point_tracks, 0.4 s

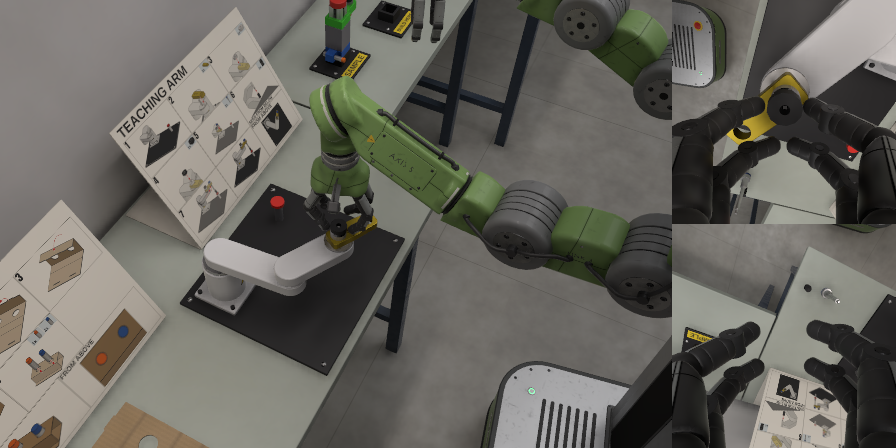R 172 -382 1350, -1 61 79, -5 79 -61, 38, tips 18 -27 146, 18 27 147, -18 26 146, -18 -26 147. L 8 -11 1196, 1 61 79, -99 -12 10, 31, tips 18 23 146, 18 -24 147, -18 -10 142, -18 11 142. Base. Camera 1155, 0 -61 -80
0: (431.1, -29.3, 1.255)
1: (423.3, 17.2, 1.368)
2: (424.1, 35.5, 1.332)
3: (0.018, -0.027, 0.146)
4: (0.018, 0.027, 0.147)
5: (-0.018, 0.026, 0.146)
6: (-0.018, -0.026, 0.147)
10: (339.4, 169.5, 1.101)
11: (324.9, 214.5, 1.199)
12: (354.1, 218.2, 1.194)
13: (0.018, 0.023, 0.146)
14: (0.018, -0.024, 0.147)
15: (-0.018, -0.010, 0.142)
16: (-0.018, 0.011, 0.142)
base: (0.000, 0.000, 0.000)

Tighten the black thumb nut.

0: (431.0, -29.2, 1.255)
1: (423.3, 17.2, 1.367)
2: (424.2, 35.6, 1.332)
5: (-0.018, 0.025, 0.146)
6: (-0.018, -0.026, 0.146)
10: (329.9, 172.1, 1.097)
11: (320.0, 227.2, 1.182)
12: (340.7, 209.8, 1.204)
13: (0.018, 0.024, 0.146)
15: (-0.018, -0.023, 0.146)
16: (-0.018, 0.023, 0.146)
